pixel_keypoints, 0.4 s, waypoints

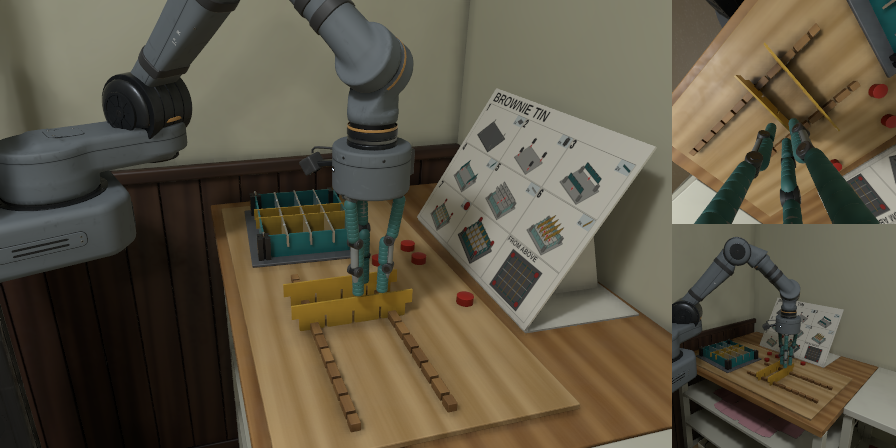R 45 80 786, 0 91 40, -26 -39 88, 25. Base. Camera 470, 0 -91 -41

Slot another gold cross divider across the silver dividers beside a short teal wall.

R533486511533608525529597497
